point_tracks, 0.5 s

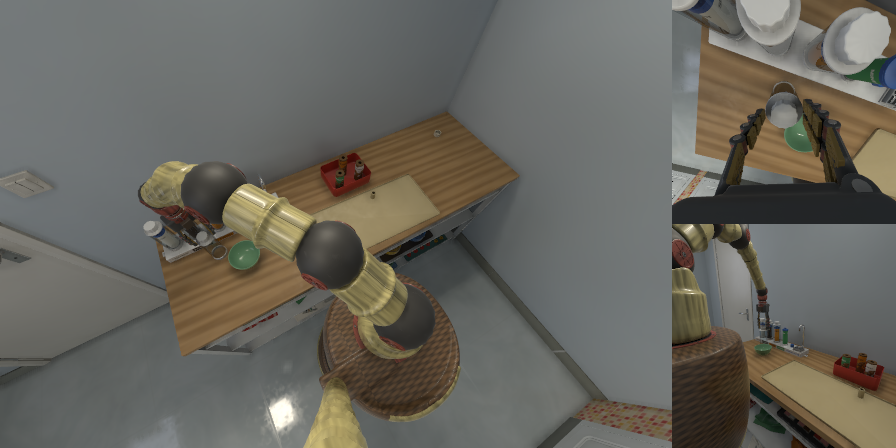R -521 45 960, -1 47 88, 64 -67 36, 62. Base. Camera 1054, 1 -47 -88
0: (183.8, 219.7, 0.854)
1: (191.2, 242.1, 0.945)
2: (209.0, 227.4, 0.975)
base: (0.000, 0.000, 0.000)

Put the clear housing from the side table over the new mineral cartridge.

0: (183.9, 219.6, 0.853)
1: (195.7, 238.3, 0.952)
2: (204.8, 230.8, 0.967)
